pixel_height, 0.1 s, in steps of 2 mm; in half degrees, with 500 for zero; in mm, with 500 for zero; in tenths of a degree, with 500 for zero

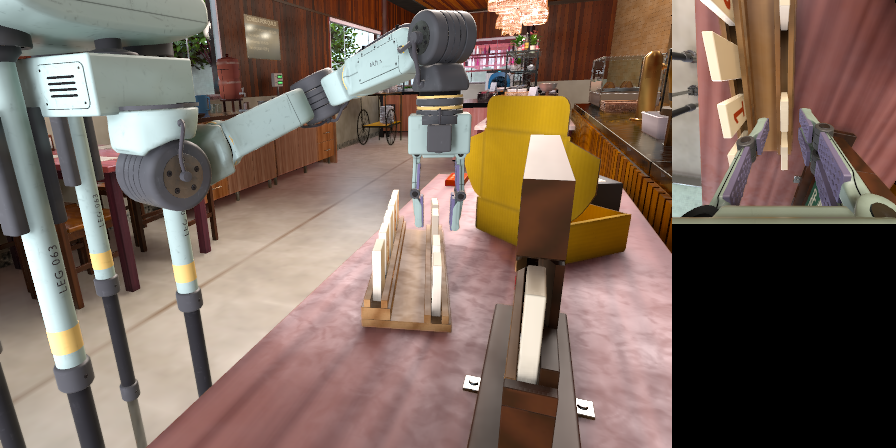R 144 189 635, 0 100 -1, 98 0 -20, 38. Base. Camera 1116, -1 30 95, 100 4 0

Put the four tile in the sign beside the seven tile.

R436219459500500500500
